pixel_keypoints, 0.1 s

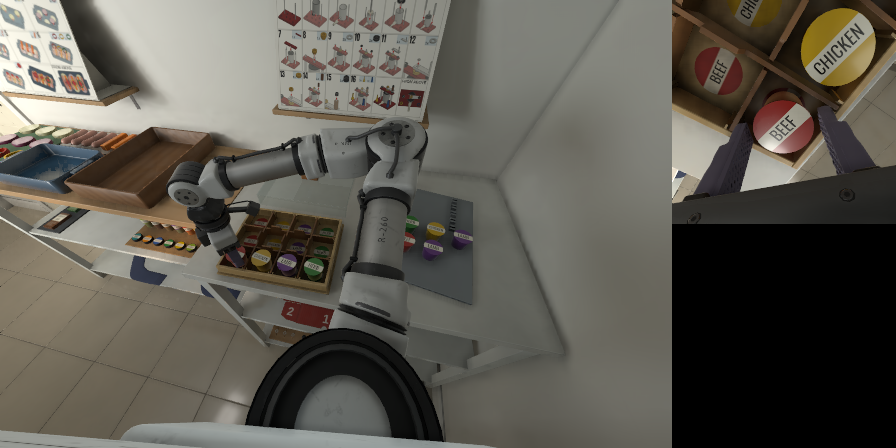R -261 74 578, 0 65 76, 56 63 -54, 58. Base. Camera 535, 0 -65 -76

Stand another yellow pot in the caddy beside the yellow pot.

R379493488393522494403557486
